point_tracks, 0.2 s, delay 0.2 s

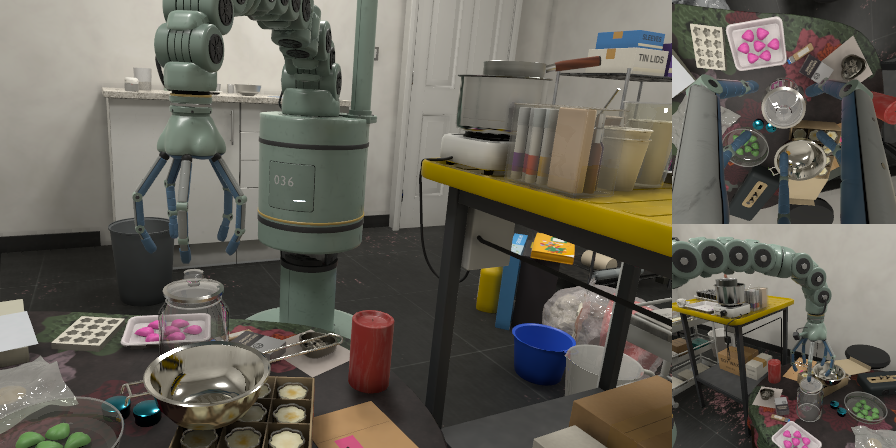R -221 29 808, -5 96 26, 65 23 -72, 113, tips 0 -68 192, 57 -19 192, 35 49 192, -35 49 192, -57 -19 192. Camera 476, 5 -97 -26
0: (191.3, 164.9, 0.777)
1: (174.1, 231.4, 0.856)
2: (213.5, 253.5, 0.760)
3: (0.000, -0.068, 0.192)
4: (0.057, -0.019, 0.192)
5: (0.035, 0.049, 0.192)
6: (-0.035, 0.049, 0.192)
7: (-0.057, -0.019, 0.192)

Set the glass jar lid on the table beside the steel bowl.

0: (191.0, 164.5, 0.776)
1: (176.6, 232.9, 0.847)
2: (209.4, 251.1, 0.767)
3: (0.000, -0.060, 0.192)
4: (0.049, -0.016, 0.191)
5: (0.030, 0.041, 0.191)
6: (-0.030, 0.041, 0.191)
7: (-0.049, -0.016, 0.191)
